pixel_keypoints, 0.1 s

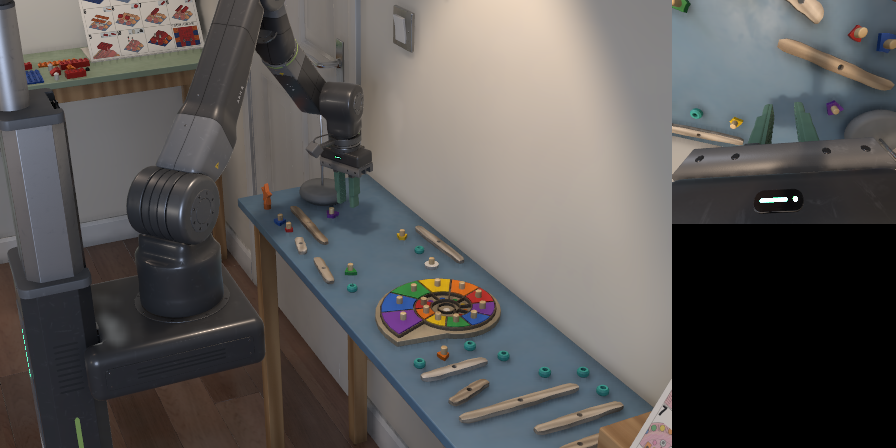R 26 -54 2162, 5 89 46, -74 -28 62, 26. Base. Camera 981, -2 -90 -44

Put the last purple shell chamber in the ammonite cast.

R499378526508459524494449525 B500500500
